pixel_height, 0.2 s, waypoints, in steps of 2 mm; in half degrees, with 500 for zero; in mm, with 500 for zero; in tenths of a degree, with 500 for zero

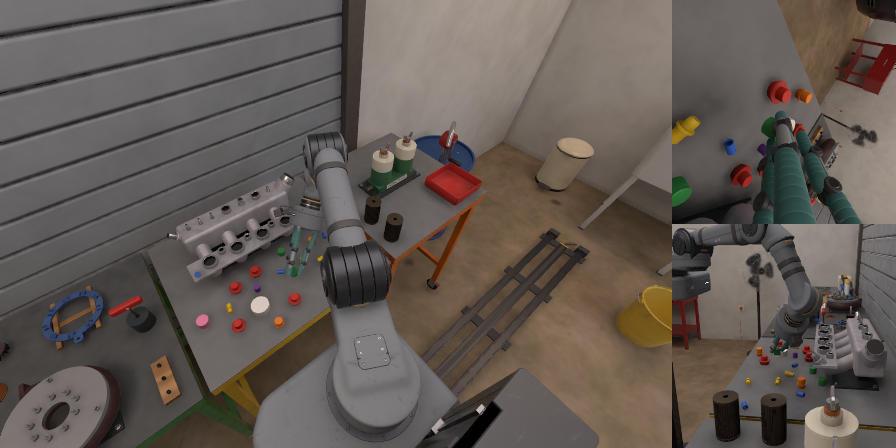R -135 792 496, -27 68 -68, 67 -37 -65, 29. Base. Camera 1717, 0 76 65, 100 0 0

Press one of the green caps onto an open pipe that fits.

R276264472503503498473
